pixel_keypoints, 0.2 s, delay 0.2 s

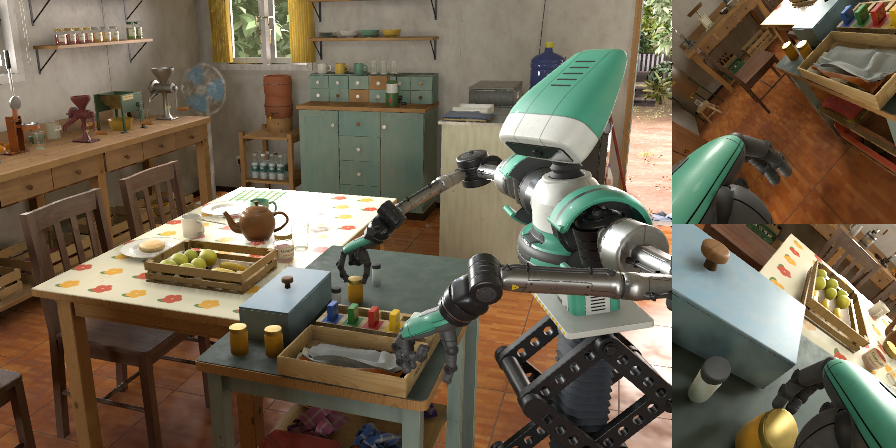R 53 152 1975, 2 95 30, -88 -13 45, 39, tips 15 19 124, 24 71 126, 6 76 125, -10 40 66, -22 39 59. L 157 248 1197, 3 95 30, 80 16 -58, 57, tips 15 -11 124, 24 -83 125, 6 -83 125, -10 -40 66, -22 -39 59. Base. Camera 1594, -2 -96 -29

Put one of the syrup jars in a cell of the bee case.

R517519500524580502511577498t501513498i499495499m500493499r500500495l501501497 L591619500611726499570705501t500499500i500500500m500500500r500500500l501500499 B500500500
